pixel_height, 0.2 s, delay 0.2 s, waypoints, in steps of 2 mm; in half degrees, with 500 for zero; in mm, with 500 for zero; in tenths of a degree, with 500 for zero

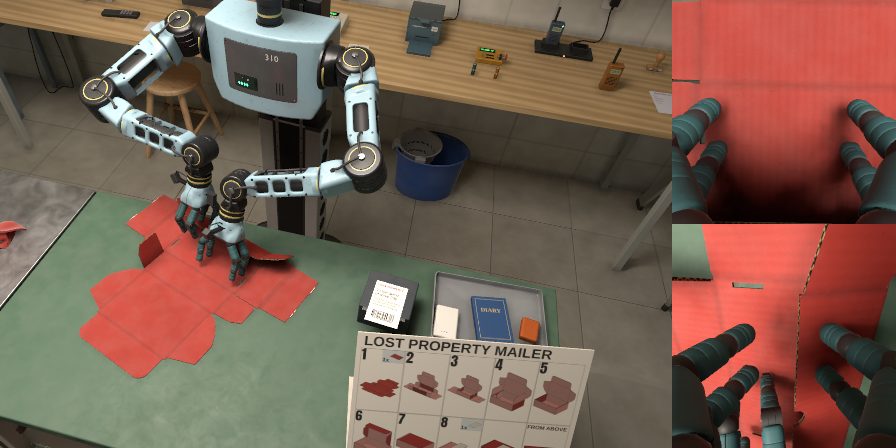R -316 1011 900, -14 96 -23, 52 26 81, 45, tips 18 -28 131, 19 33 130, -19 33 130, -19 -28 131. L -243 1038 799, -23 90 -37, -84 0 54, 90, tips 19 53 131, 19 -53 131, -19 -54 131, -19 53 131. Base. Camera 1882, 3 74 67, 100 -5 0

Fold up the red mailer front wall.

R196228434501500500479t500498500i500485501m500486500r500498500 L219265420502500500499t500500500i500500500m500506501r500498501 B500500500
